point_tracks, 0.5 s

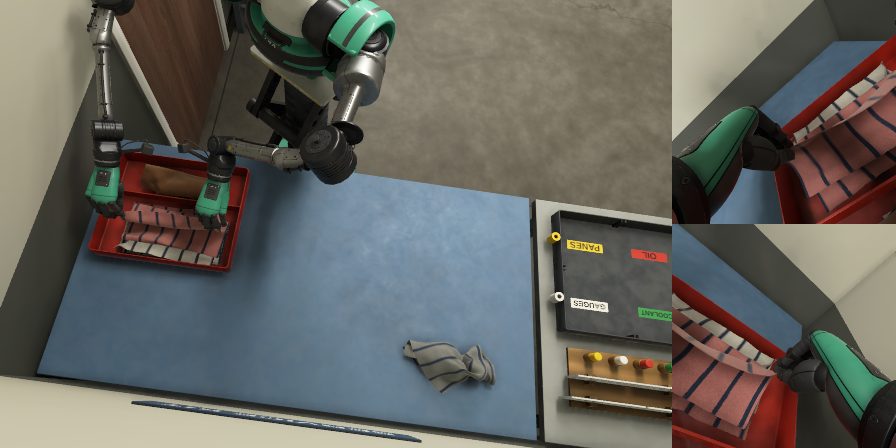R -579 -32 1215, -10 57 81, -10 81 -58, 0, tips 14 47 123, 23 52 126, 4 50 125, -13 47 122, -27 49 109. L -341 -6 1222, -13 57 81, 22 -78 58, 0, tips 16 -38 126, 20 -52 126, 4 -51 127, -12 -47 122, -27 -49 109. Base. Camera 2083, 7 -36 -93
0: (104.9, 182.0, 1.118)
1: (120.3, 208.0, 1.221)
2: (117.5, 213.9, 1.210)
3: (0.014, 0.047, 0.123)
4: (0.023, 0.052, 0.126)
5: (0.004, 0.050, 0.125)
6: (-0.013, 0.047, 0.122)
7: (-0.027, 0.049, 0.109)
10: (203.9, 193.1, 1.124)
11: (209.9, 217.9, 1.228)
12: (207.0, 223.7, 1.216)
13: (0.016, -0.038, 0.126)
14: (0.020, -0.052, 0.126)
15: (0.004, -0.051, 0.127)
16: (-0.012, -0.047, 0.122)
17: (-0.027, -0.049, 0.109)
base: (0.000, 0.000, 0.000)

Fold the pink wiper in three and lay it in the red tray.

0: (106.3, 188.6, 1.127)
1: (121.2, 214.7, 1.229)
2: (118.3, 220.6, 1.217)
3: (0.017, 0.064, 0.116)
4: (0.020, 0.039, 0.121)
5: (0.005, 0.044, 0.123)
10: (204.3, 201.2, 1.132)
11: (209.9, 226.0, 1.233)
12: (207.0, 231.7, 1.221)
13: (0.017, -0.063, 0.115)
14: (0.020, -0.039, 0.120)
15: (0.005, -0.042, 0.122)
